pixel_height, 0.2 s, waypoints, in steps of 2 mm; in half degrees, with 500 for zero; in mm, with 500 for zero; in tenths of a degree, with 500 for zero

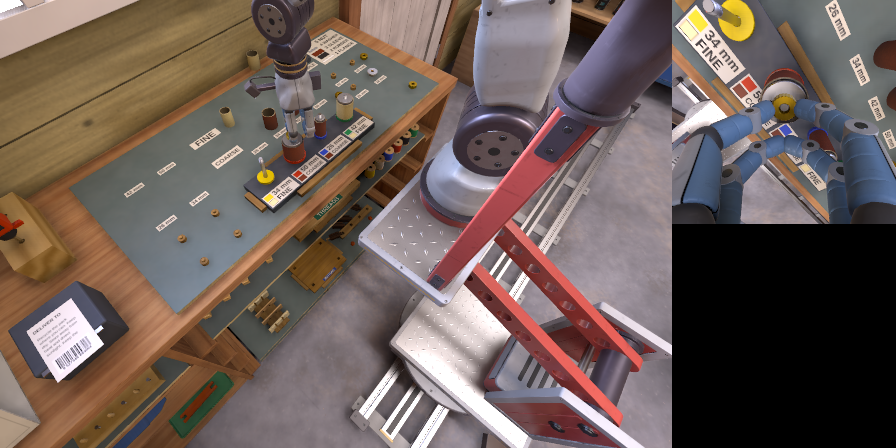R -78 509 528, 0 100 0, -26 0 96, 16, tips 18 -15 146, 18 17 146, -18 5 142, -18 -5 142. Base. Camera 1444, 1 87 49, 100 -1 0

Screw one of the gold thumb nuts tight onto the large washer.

R298131468500519500485t500526486i500463479m500476485r500525484 B500500500
